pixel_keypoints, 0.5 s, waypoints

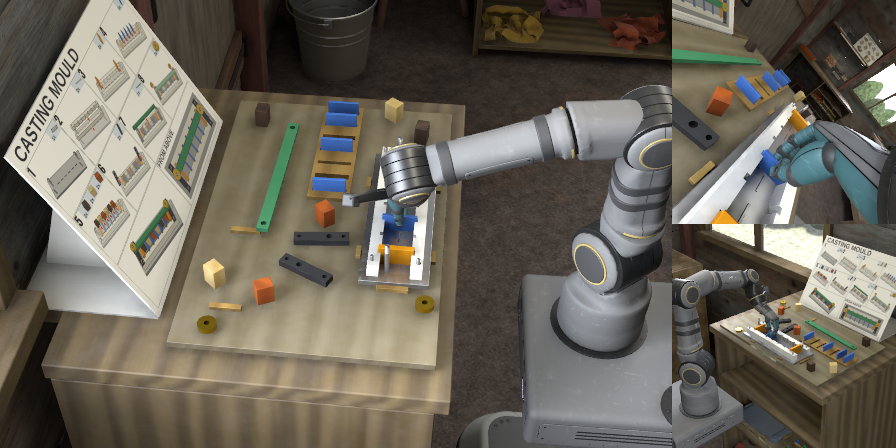R 95 -11 1548, 2 70 72, 9 -72 69, 0, tips 13 34 105, 20 47 105, 6 47 105. Base. Camera 1112, -1 -73 -69

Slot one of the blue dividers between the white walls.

R563388495561488494562470496t500497500i500503500m500503500 B500500500
